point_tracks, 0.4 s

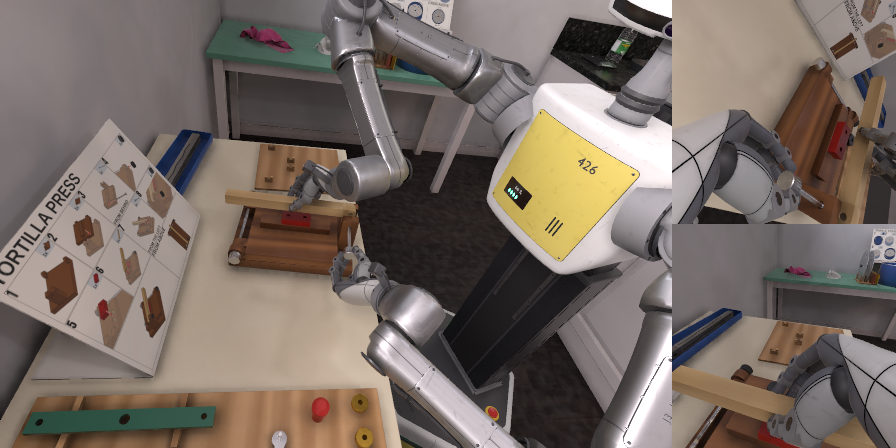R -97 -53 807, -64 55 54, 1 -70 72, 19, tips 16 33 134, 25 69 135, 7 69 135, -11 47 60. L 31 68 756, -2 -62 79, 75 -53 -40, 17, tips 16 -35 134, 26 -68 135, 7 -68 135, -12 -47 60. Base. Camera 663, 15 -72 -68
0: (325.6, 167.3, 0.743)
1: (292.5, 205.6, 0.793)
2: (294.1, 194.6, 0.821)
3: (0.016, 0.033, 0.134)
4: (0.025, 0.069, 0.135)
5: (0.007, 0.069, 0.135)
6: (-0.011, 0.047, 0.060)
10: (352.5, 297.8, 0.662)
11: (355.6, 250.2, 0.749)
12: (342.6, 258.7, 0.764)
13: (0.016, -0.035, 0.134)
14: (0.026, -0.068, 0.135)
15: (0.007, -0.068, 0.135)
16: (-0.012, -0.047, 0.060)
base: (0.000, 0.000, 0.000)

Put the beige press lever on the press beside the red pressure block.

0: (324.5, 174.8, 0.756)
1: (292.4, 209.8, 0.812)
2: (293.4, 203.0, 0.829)
3: (0.016, 0.060, 0.124)
4: (0.024, 0.055, 0.130)
5: (0.006, 0.054, 0.129)
6: (-0.011, 0.046, 0.060)
10: (352.6, 297.9, 0.662)
11: (352.9, 252.0, 0.752)
12: (345.2, 257.0, 0.761)
13: (0.015, -0.051, 0.129)
14: (0.025, -0.061, 0.132)
15: (0.007, -0.058, 0.131)
